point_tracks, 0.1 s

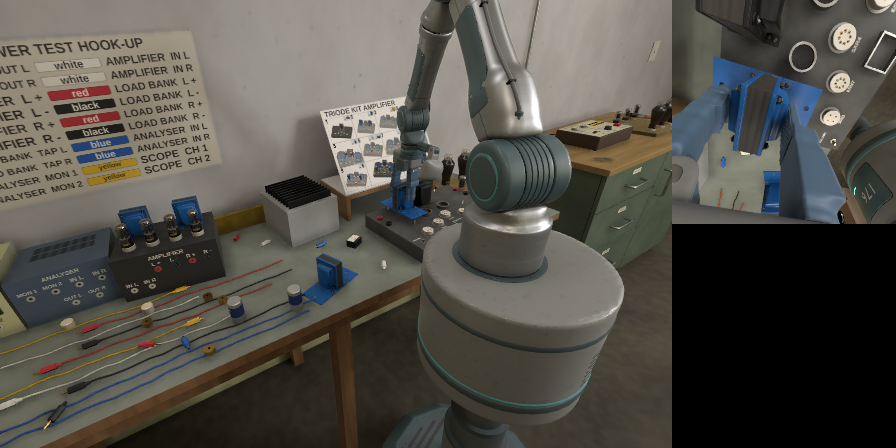R 238 -89 1090, 7 87 49, 54 38 -75, 61. Base. Camera 589, -7 -87 -49
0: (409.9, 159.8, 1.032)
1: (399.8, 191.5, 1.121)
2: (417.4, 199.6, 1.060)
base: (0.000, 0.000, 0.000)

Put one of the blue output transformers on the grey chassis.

0: (410.2, 158.5, 1.028)
1: (400.7, 190.5, 1.115)
2: (416.1, 197.9, 1.062)
